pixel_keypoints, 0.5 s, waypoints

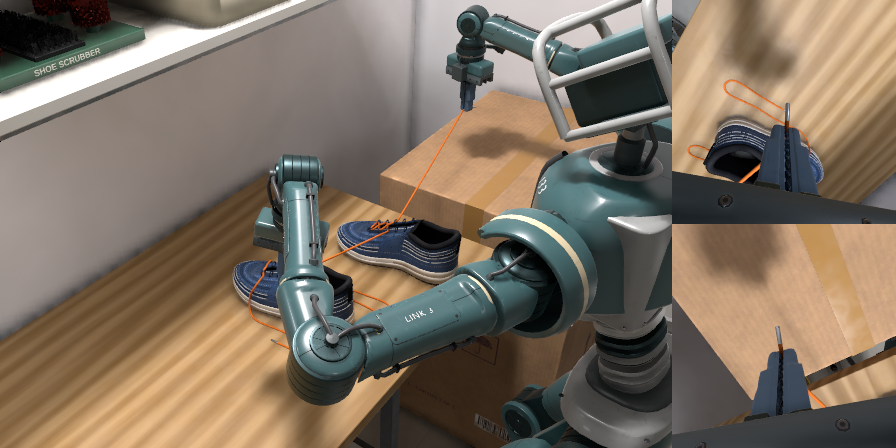R 323 -294 1618, 4 82 57, 61 43 -66, 2. L -83 90 1091, -14 77 62, -97 -24 8, 2. Base. Camera 919, -3 -82 -57

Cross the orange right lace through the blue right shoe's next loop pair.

R598282449595352451597356452 L508406497476467510486471516 B500500500
